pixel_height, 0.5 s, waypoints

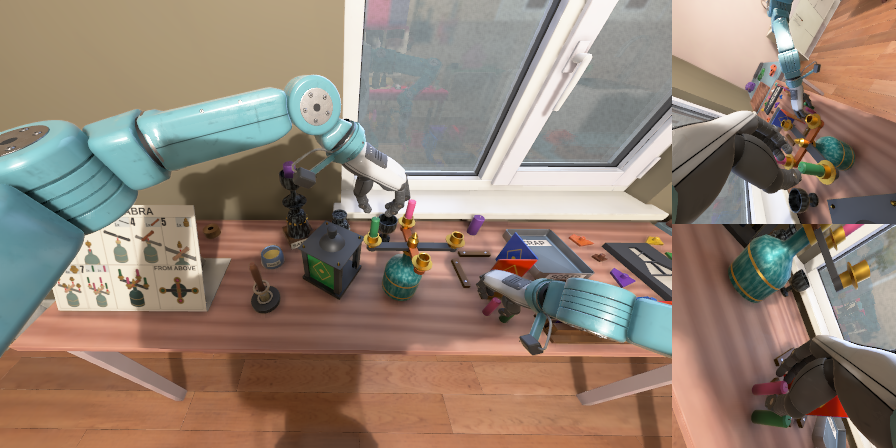R 375 491 271, 30 95 10, -33 0 94, 30, tips 15 24 125, 21 69 126, 4 69 125. L 82 268 344, 8 97 25, -99 4 14, 25, tips 15 -27 124, 21 -67 125, 4 -67 125. Base. Head 0 42. Camera 547, 0 67 74, 100 0 0

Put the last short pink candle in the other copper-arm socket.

R494302053500500500479t500510500i500488500m500490500 L332224264500500500501t500500500i500500500m500500500 B500500500 E500501
